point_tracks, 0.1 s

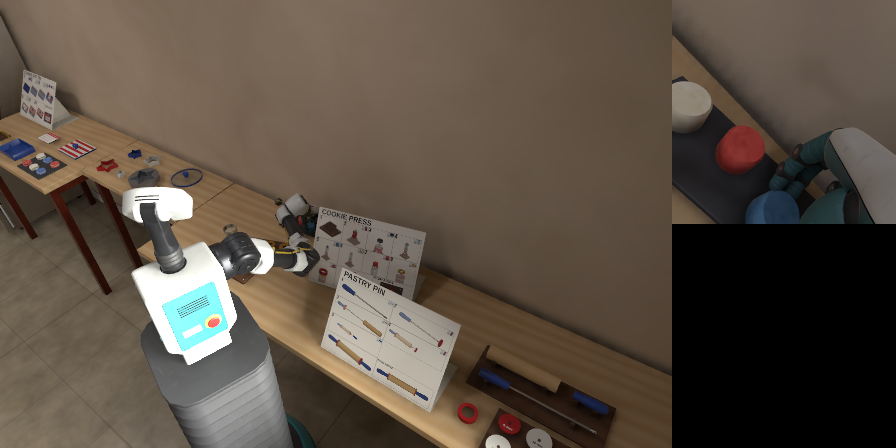R -114 5 2096, 6 77 64, 41 -60 69, 36, tips 15 19 124, 24 69 126, 6 71 126, -10 40 66, -22 39 59. Base. Camera 1380, -6 -76 -64
0: (306.5, 202.5, 2.020)
1: (306.2, 228.1, 2.077)
2: (311.9, 220.4, 2.115)
3: (0.015, 0.019, 0.124)
4: (0.024, 0.069, 0.126)
5: (0.006, 0.071, 0.126)
6: (-0.010, 0.040, 0.066)
7: (-0.022, 0.039, 0.059)
base: (0.000, 0.000, 0.000)

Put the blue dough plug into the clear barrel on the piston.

0: (306.5, 202.4, 2.019)
1: (307.2, 226.7, 2.082)
2: (311.0, 221.4, 2.109)
3: (0.016, 0.031, 0.122)
4: (0.023, 0.065, 0.124)
5: (0.006, 0.067, 0.124)
6: (-0.010, 0.040, 0.063)
7: (-0.021, 0.039, 0.056)
